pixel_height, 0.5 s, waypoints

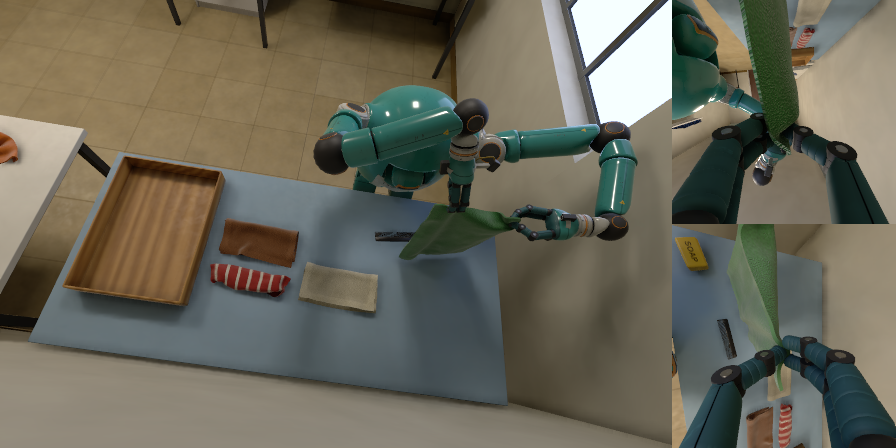R 373 681 339, 20 87 -45, -10 -44 -89, 0, tips 0 -6 143, 12 6 145, -12 6 145. L 558 718 316, -98 20 10, -13 -15 -98, 0, tips 0 6 143, 12 -7 145, -12 -7 145. Base. Camera 1117, 9 92 38, 99 -10 0

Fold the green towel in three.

R452193434502500500500t500512494i500490496m500491496 L513209397500501500500t500485492i500512494m500513494 B500500500
